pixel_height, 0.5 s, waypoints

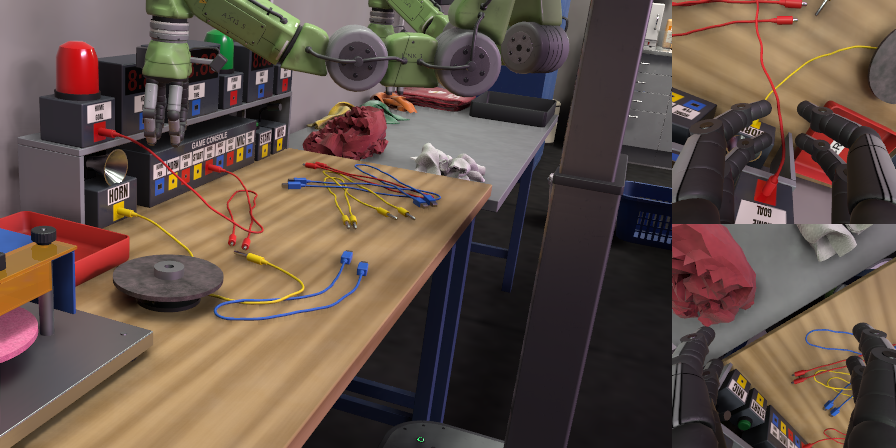R 123 272 1911, 0 100 0, 62 0 -78, 126, tips 18 -74 147, 18 74 147, -18 74 147, -18 -74 147. L -250 281 1202, -2 100 0, 4 0 -100, 23, tips 19 20 146, 18 -20 147, -18 -20 147, -18 20 147. Base. Camera 461, 3 32 95, 100 -9 0

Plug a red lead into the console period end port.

R374084189500500500500i500500500 L204165130501410498501t500500500i500500500m500500500r500500500 B500500500
